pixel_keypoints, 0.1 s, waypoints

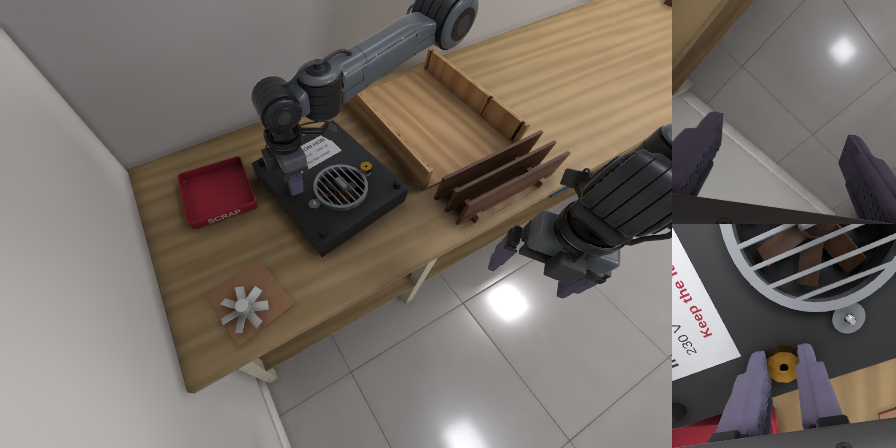R -94 -89 700, 2 52 86, 44 76 -47, 24. L 304 78 495, 1 52 85, 90 36 -23, 94. Base. Camera 628, -1 -52 -85

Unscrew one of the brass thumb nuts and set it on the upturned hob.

R450382507452428509463453502 L741516499 B500500500
